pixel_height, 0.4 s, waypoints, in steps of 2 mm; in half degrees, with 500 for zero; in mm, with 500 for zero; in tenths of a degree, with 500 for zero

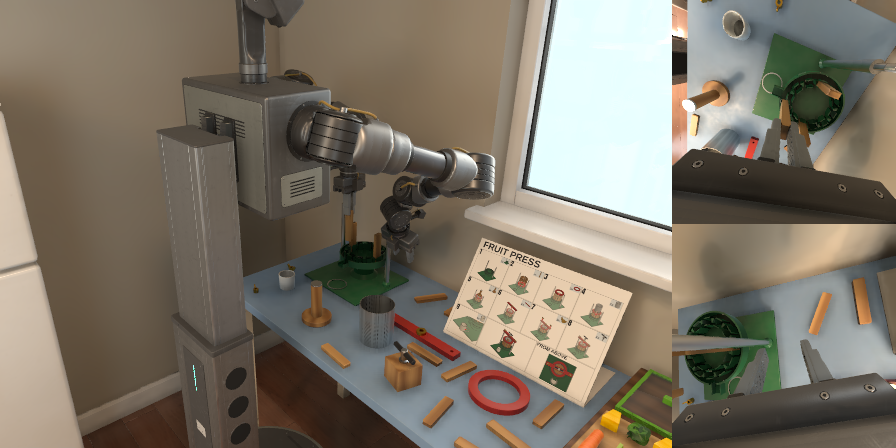R 219 736 1470, 21 87 44, 72 17 -67, 46. L 50 639 1595, 1 100 -8, 67 5 74, 11. Base. Camera 1667, 0 40 92, 100 -1 0

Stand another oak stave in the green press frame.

R427278420479558501503 L351219498508514500489
